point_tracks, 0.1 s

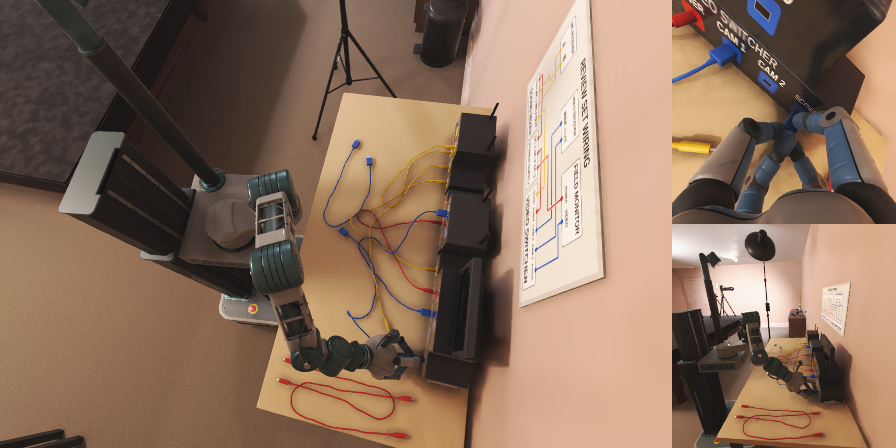R 200 373 950, 78 24 57, -14 97 -20, 1, tips 0 -10 158, 29 0 158, 0 10 156, 8 0 142. Base. Camera 1064, -10 -37 -92
0: (375.8, 355.6, 0.881)
1: (406.7, 352.2, 0.952)
2: (406.0, 359.9, 0.948)
3: (0.000, -0.010, 0.158)
4: (0.029, 0.000, 0.158)
5: (0.000, 0.010, 0.156)
6: (0.008, 0.000, 0.142)
base: (0.000, 0.000, 0.000)

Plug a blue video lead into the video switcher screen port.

0: (375.5, 354.9, 0.884)
1: (407.7, 352.2, 0.951)
2: (407.0, 359.7, 0.946)
3: (0.000, -0.006, 0.156)
5: (0.000, 0.001, 0.151)
6: (0.007, 0.000, 0.144)
